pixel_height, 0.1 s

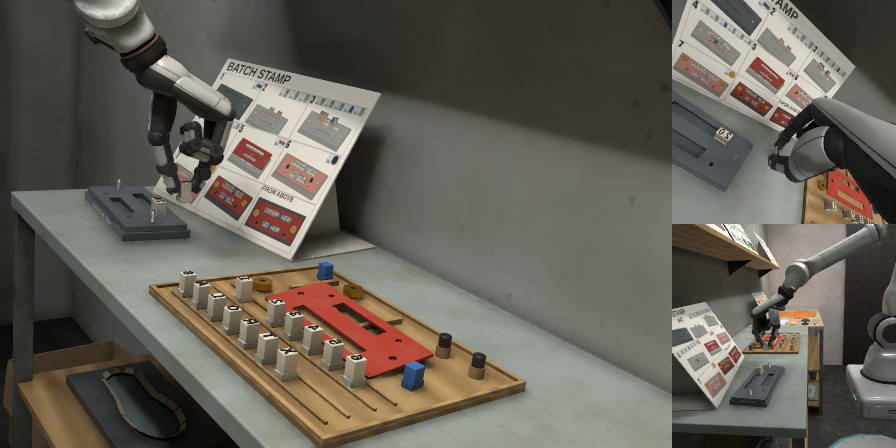R -192 280 1132, 2 100 -2, 85 -1 53, 0, tips 30 49 177, 31 83 178, 7 58 91, -14 54 83, -30 53 78. Base. Camera 388, 3 27 96, 99 -12 0

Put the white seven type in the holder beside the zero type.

R170171105501501501501t500505499i500496499m500500500r500500500l501500501 B500500500
